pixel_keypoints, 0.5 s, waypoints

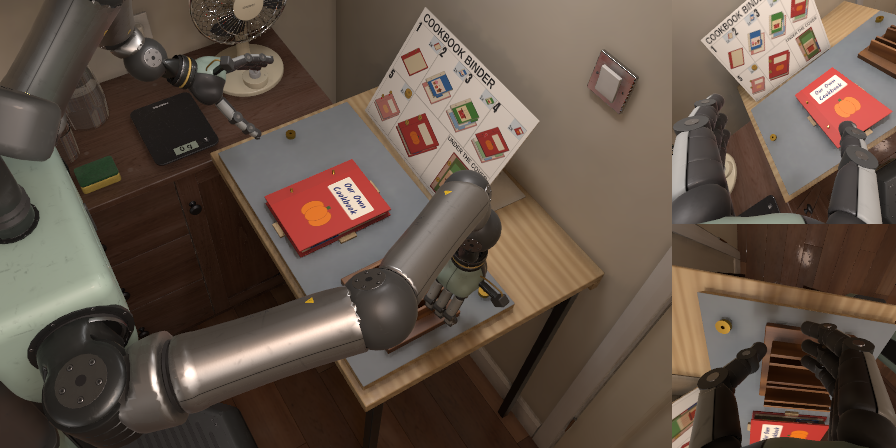R 223 145 1240, -1 60 80, -73 55 -41, 40, tips 0 -29 145, 23 28 147, 0 28 147, -23 28 147. L -158 -254 1316, 78 17 60, -6 98 -19, 126, tips 0 76 145, 23 -74 147, 0 -74 147, -23 -74 147. Base. Camera 1195, 0 -59 -81

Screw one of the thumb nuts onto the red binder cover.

R627562500626600499607627501t500500500i500500500m500500500r500500500 L367282500 B520477679
